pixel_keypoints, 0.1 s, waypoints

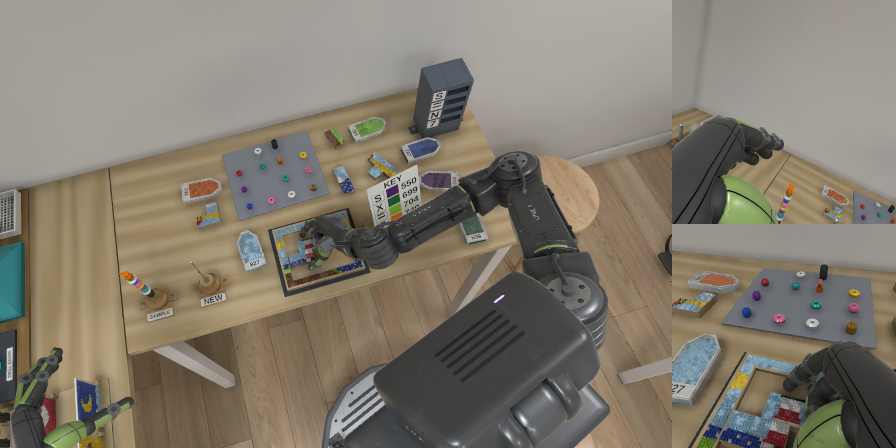R -64 57 1104, -54 51 66, -27 -86 44, 46, tips 15 5 125, 15 88 126, 6 44 66, -10 41 58, -22 40 52. L -333 212 655, 35 -48 81, 85 52 -6, 96, tips 15 12 123, 21 -106 124, 4 -106 125, -13 -107 122, -28 -104 102. Base. Camera 1044, -4 -43 -90

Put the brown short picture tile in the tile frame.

R500495500475557498468515501t500500500i500502500m500500507r500499505l501498506 L176847499289768499219698499 B500500500
